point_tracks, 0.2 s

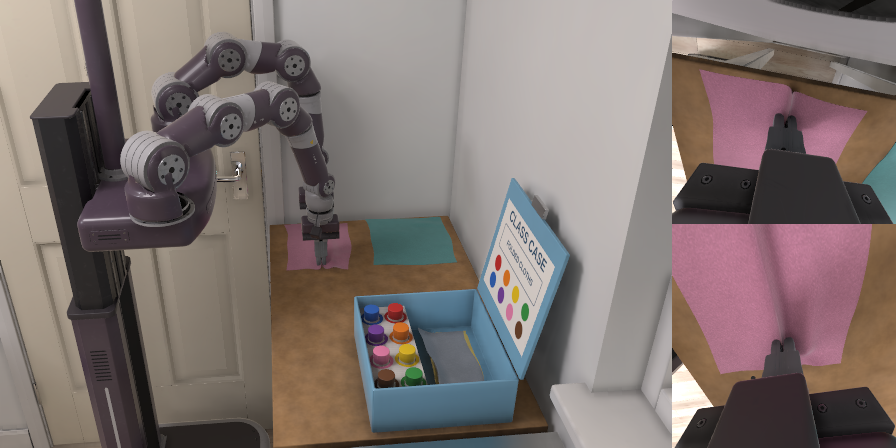R -39 93 1864, 1 87 49, 100 -6 8, 3. L -54 10 2013, 2 87 49, 100 -6 7, 2. Base. Camera 1009, -1 -87 -49
0: (319.1, 218.4, 1.806)
1: (315.9, 258.4, 1.864)
2: (324.4, 257.9, 1.865)
10: (314.9, 188.8, 1.954)
11: (320.0, 226.1, 2.014)
12: (312.2, 226.6, 2.012)
base: (0.000, 0.000, 0.000)

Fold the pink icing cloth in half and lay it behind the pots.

0: (319.2, 219.6, 1.807)
1: (315.4, 259.6, 1.864)
2: (324.9, 259.0, 1.866)
10: (315.1, 189.5, 1.955)
11: (320.9, 226.7, 2.015)
12: (311.9, 227.3, 2.013)
